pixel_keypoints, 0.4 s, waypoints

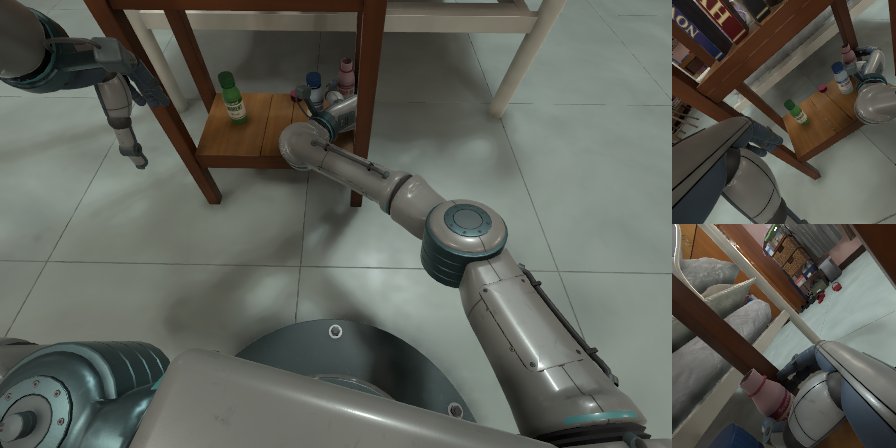R 27 -314 687, -7 -80 60, 100 -6 4, 45, tips 15 18 122, 24 81 123, 6 73 123, -9 31 78, -18 32 70. L -249 -130 408, 0 52 86, 7 85 -52, 93, tips 15 10 122, 21 -103 119, 4 -105 123, -13 -106 119, -28 -102 98. Camera 664, 0 -52 -86

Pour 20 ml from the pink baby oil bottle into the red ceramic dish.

R517337498496292498527290498t500496500i500504500m500490500r500500499l501500500 L252212500
